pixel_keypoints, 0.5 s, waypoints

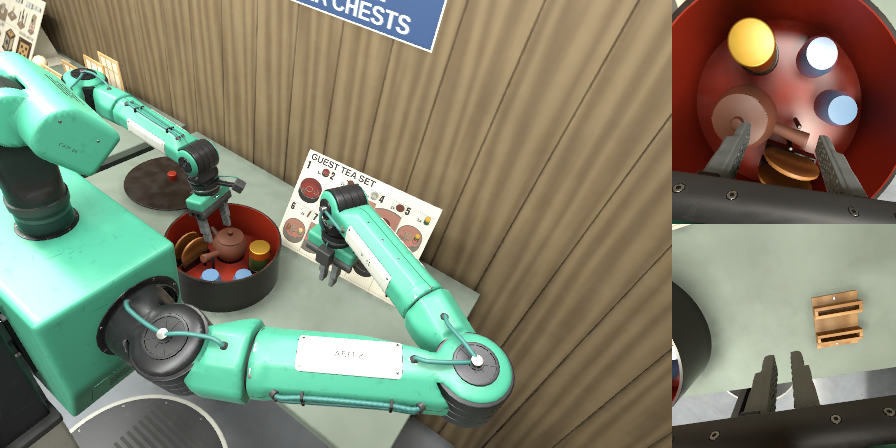R -17 117 934, -16 74 66, 81 48 -35, 15. L -309 14 1107, 4 80 60, -42 56 -72, 66. Base. Camera 929, 15 -74 -66

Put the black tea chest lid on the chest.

R500519500485572500498584500 L341392586340458589357439578 B500500500
